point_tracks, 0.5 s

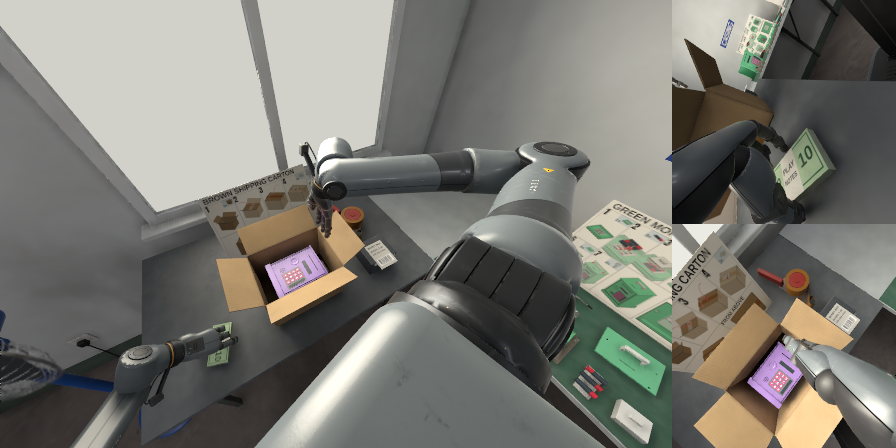R -106 -1 601, -74 62 25, 46 20 86, 28, tips 59 103 74, 33 142 97, 6 153 101, -22 144 97. L -370 373 716, -8 29 95, -95 27 -16, 47, tips 15 -4 123, 28 -91 125, 6 -44 75, -13 -40 67. Base. Head -45 48. Camera 798, 0 -67 -74
0: (328.5, 193.3, 0.571)
1: (290.0, 220.8, 0.580)
2: (301.0, 224.5, 0.622)
3: (0.059, 0.103, 0.074)
4: (0.033, 0.142, 0.097)
5: (0.006, 0.153, 0.101)
6: (-0.022, 0.144, 0.097)
10: (200.7, 348.9, 0.601)
11: (208.3, 343.3, 0.711)
12: (229.9, 335.9, 0.721)
13: (0.015, -0.004, 0.123)
14: (0.028, -0.091, 0.125)
15: (0.006, -0.044, 0.075)
16: (-0.013, -0.040, 0.067)
base: (0.000, 0.000, 0.000)
head: (-0.783, 0.837)

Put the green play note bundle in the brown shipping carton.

0: (328.2, 193.2, 0.572)
1: (289.7, 220.7, 0.581)
2: (300.6, 224.3, 0.622)
3: (0.058, 0.103, 0.074)
4: (0.033, 0.143, 0.097)
6: (-0.022, 0.144, 0.098)
10: (201.0, 349.5, 0.604)
11: (211.8, 342.8, 0.715)
12: (226.6, 337.8, 0.722)
13: (0.017, -0.011, 0.123)
14: (0.027, -0.086, 0.125)
15: (0.006, -0.044, 0.074)
16: (-0.013, -0.040, 0.066)
